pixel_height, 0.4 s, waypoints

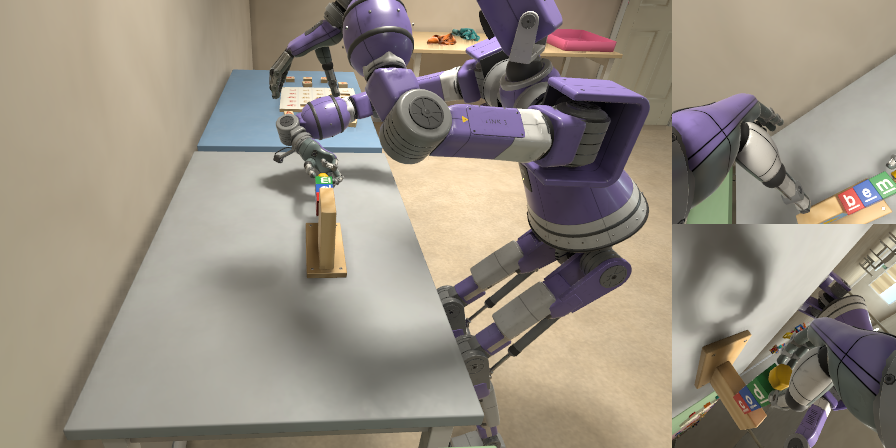R -14 545 1078, 7 0 -100, 90 43 6, 37, tips 14 20 124, 23 73 125, 6 73 125, -10 41 63. L -49 274 930, 0 100 0, 100 0 6, 96, tips 15 12 123, 21 -106 124, 4 -106 125, -13 -107 122. Base. Camera 655, 2 53 85, 100 -4 0

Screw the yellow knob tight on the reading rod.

R322178110495500570501t500500500i500500500m501500500r500500502 L305090381 B500500500
